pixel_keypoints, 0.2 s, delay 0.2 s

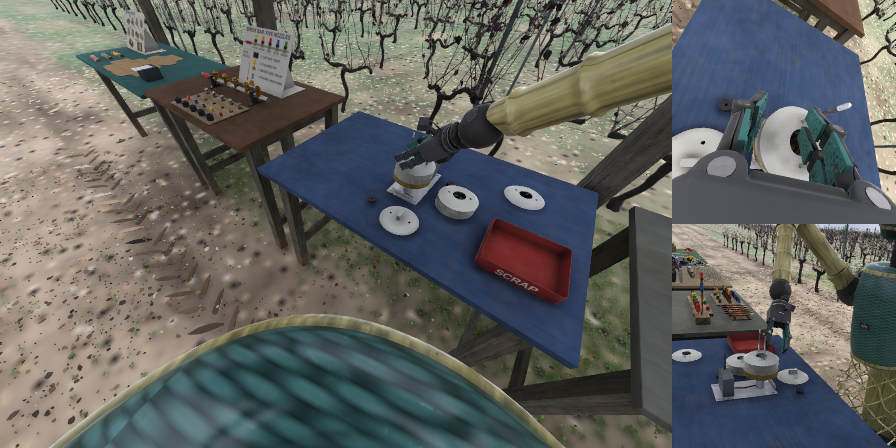R 223 -210 684, -36 -3 93, 71 -66 25, 52. Base. Camera 558, 0 -65 -76

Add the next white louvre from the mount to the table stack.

R602380506564409504579388505 B500500500
